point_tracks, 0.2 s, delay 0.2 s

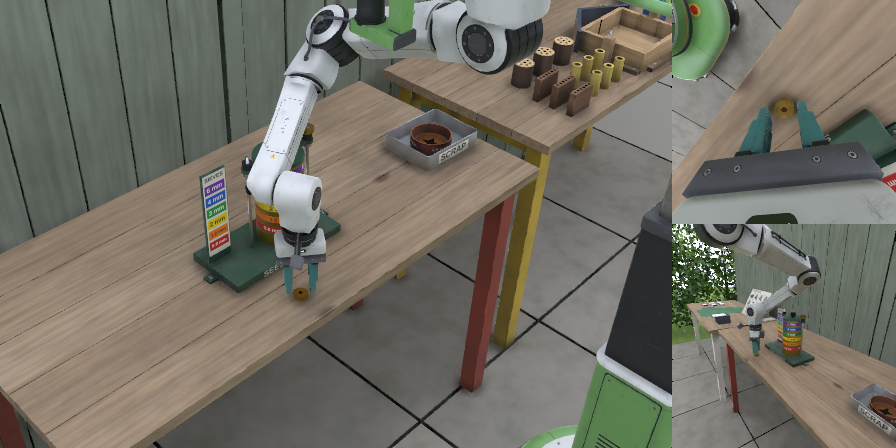R -71 121 1733, -1 79 61, -99 8 -13, 37. Base. Camera 1201, 1 -79 -62
0: (298.9, 236.9, 1.659)
1: (313.7, 282.0, 1.737)
2: (285.3, 284.6, 1.729)
base: (0.000, 0.000, 0.000)

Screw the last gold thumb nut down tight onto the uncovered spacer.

0: (298.6, 238.2, 1.661)
1: (313.4, 283.2, 1.739)
2: (285.1, 285.8, 1.731)
